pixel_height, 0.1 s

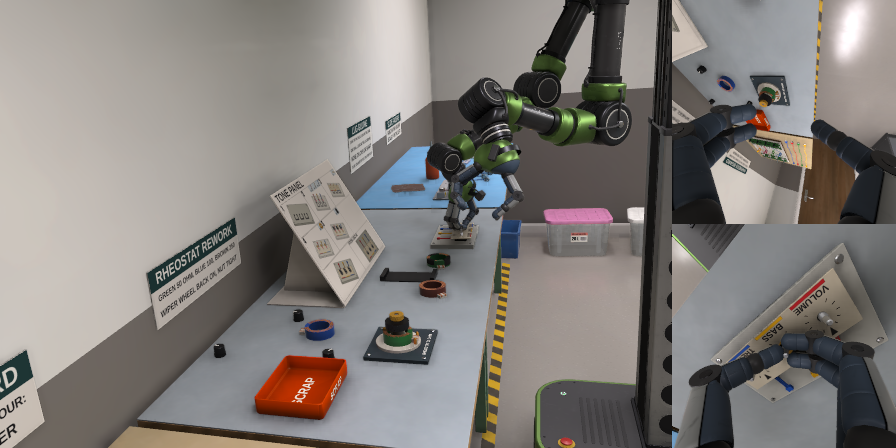R 325 543 1726, -1 100 1, -78 -1 -62, 0, tips 0 -8 128, 12 6 130, -12 10 132. L 258 343 1197, -41 87 -28, 83 23 -52, 56, tips 0 37 134, 12 -36 136, -12 -36 136. Base. Camera 572, -2 28 96, 100 9 0

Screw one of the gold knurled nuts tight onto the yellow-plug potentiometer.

R462228028499574499500t500504498i500498499m500495497 L477211229500500500499t500499500i500500500m500500500 B500500500
